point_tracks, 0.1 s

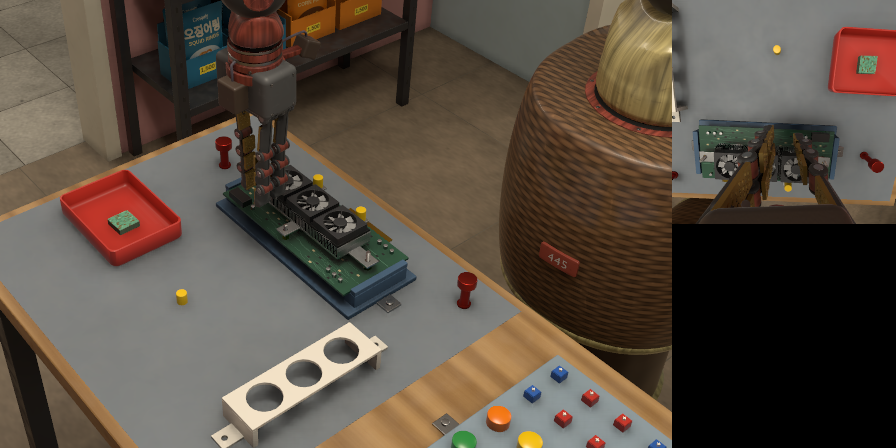R -98 -56 1258, -3 76 65, -71 -47 52, 26. Camera 885, 3 -77 -64
0: (255.8, 99.8, 1.180)
1: (270.4, 187.0, 1.245)
2: (246.2, 170.9, 1.270)

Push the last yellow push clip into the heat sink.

0: (217.6, 122.0, 1.147)
1: (232.1, 211.9, 1.210)
2: (212.2, 192.8, 1.238)
